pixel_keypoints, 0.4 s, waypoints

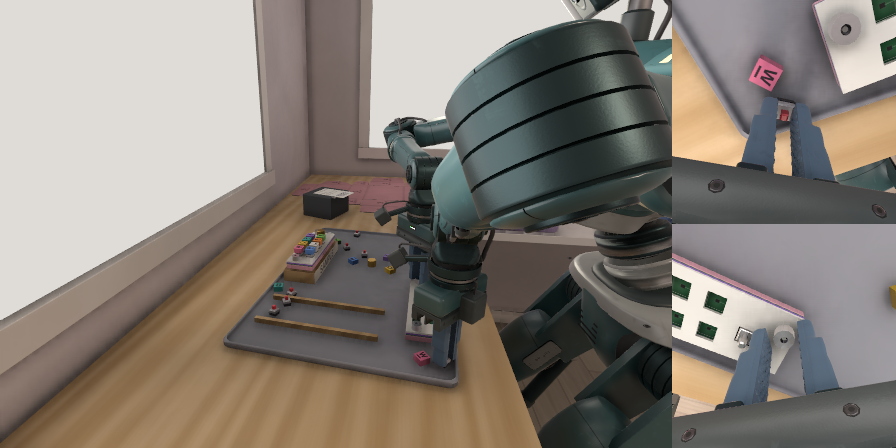R 168 105 755, 0 95 32, -42 -29 86, 22. L 161 191 553, 1 94 33, 77 -22 60, 13. Base. Camera 390, 0 -94 -33

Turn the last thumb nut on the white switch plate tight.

R586492499592579511572573489 L614583500610687494603696507 B500500500
